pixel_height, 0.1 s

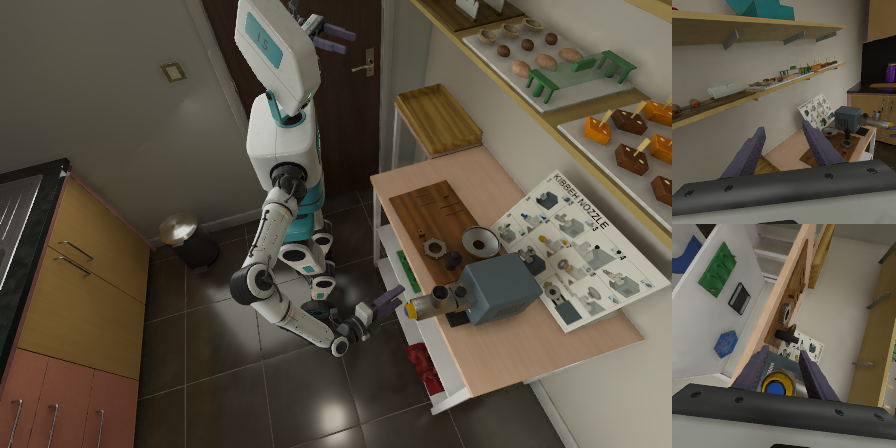R 102 975 387, 76 25 60, 10 -96 27, 56. L -15 552 1138, 89 17 -42, -43 6 -90, 69. Base. Camera 1075, -8 82 57, 100 10 0

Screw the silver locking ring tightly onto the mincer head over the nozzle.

R399283095496511513540 L347042523 B500500500
